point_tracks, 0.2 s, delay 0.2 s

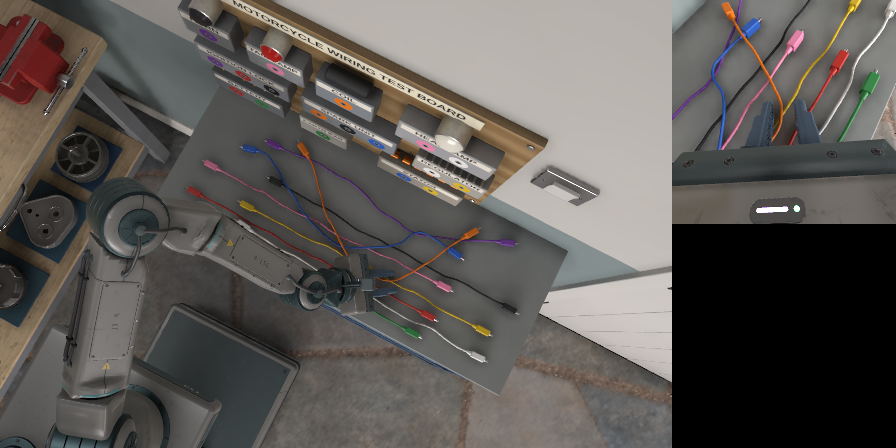R 106 117 1310, 74 1 67, 12 98 -15, 23. Base. Camera 1335, 0 -16 -99
0: (344.1, 284.3, 1.230)
1: (386.4, 270.6, 1.314)
2: (389.3, 291.9, 1.307)
base: (0.000, 0.000, 0.000)

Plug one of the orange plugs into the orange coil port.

0: (344.3, 283.4, 1.201)
1: (387.5, 269.4, 1.285)
2: (390.5, 291.3, 1.278)
